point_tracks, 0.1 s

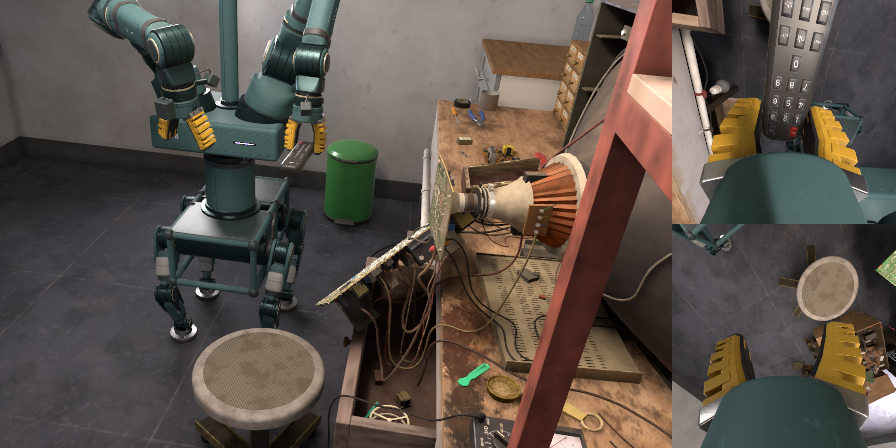R -306 -174 1204, 0 81 59, 88 28 -39, 71. L -73 -182 1379, -9 94 34, -98 -14 14, 43. Camera 1411, 6 -87 -48
0: (177.1, 83.7, 1.133)
1: (169.7, 133.9, 1.222)
2: (203.9, 143.9, 1.186)
10: (308.1, 94.6, 1.338)
11: (291.3, 144.2, 1.384)
12: (317.3, 147.6, 1.375)

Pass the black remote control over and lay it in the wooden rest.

0: (157.1, 77.4, 1.149)
1: (148.5, 126.7, 1.240)
2: (187.4, 137.9, 1.199)
10: (326.4, 93.6, 1.355)
11: (312.2, 144.0, 1.393)
12: (334.6, 145.4, 1.393)
